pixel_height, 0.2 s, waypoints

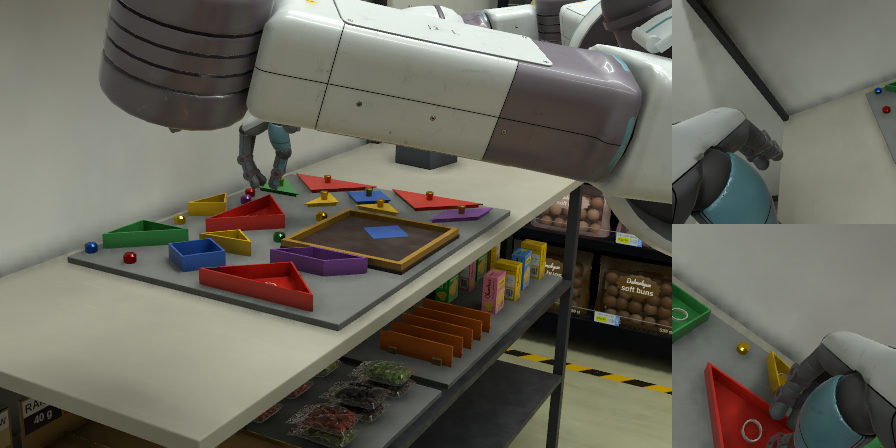R -126 450 1738, 1 100 0, -89 1 45, 14, tips 22 41 153, 34 75 155, 9 75 154. L -124 224 1169, 0 100 0, 99 0 -17, 119, tips 22 14 152, 30 -130 154, 6 -130 154. Camera 549, 1 30 96, 100 -2 0

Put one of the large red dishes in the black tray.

R252183086500503500500t500500500i500500500m501500500 L234116325500500500500
